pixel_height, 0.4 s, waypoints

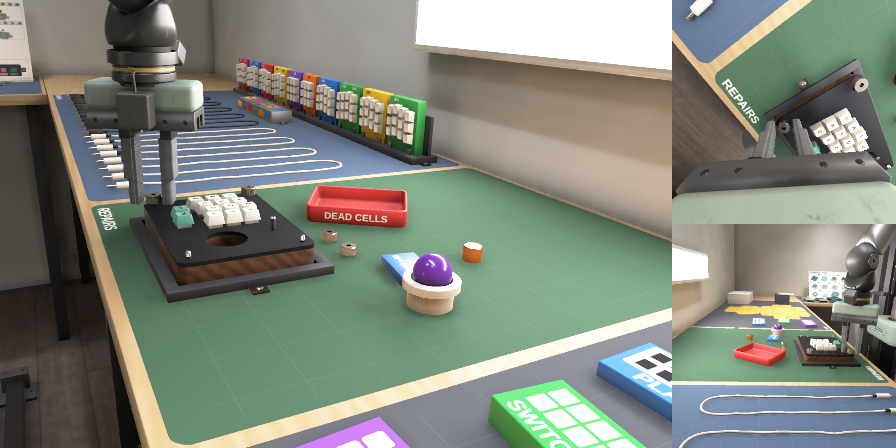R -196 191 623, 0 100 0, 100 0 0, 24. Base. Camera 235, 1 34 94, 100 -3 0

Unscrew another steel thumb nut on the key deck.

R152190045500399500476 B500500500
